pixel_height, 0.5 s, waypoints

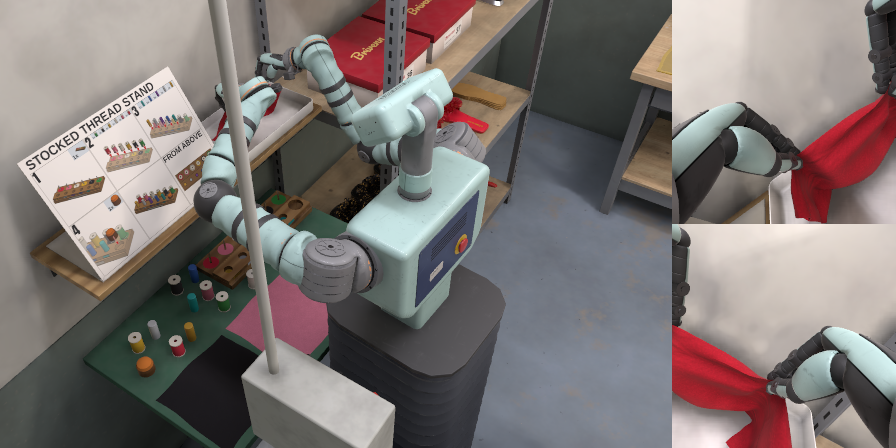R -227 1015 1550, -48 88 1, -70 -39 60, 0, tips 13 33 105, 18 42 105, 2 40 105. L -298 1015 1449, -18 90 40, 75 39 -53, 0, tips 14 -33 105, 18 -42 105, 4 -38 105. Base. Camera 1544, -2 71 71, 100 2 0

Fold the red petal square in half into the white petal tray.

R268093505494497490500t503526488i498482491m502493496 L237116504493502491501t503472486i498517491m500508494 B500500500
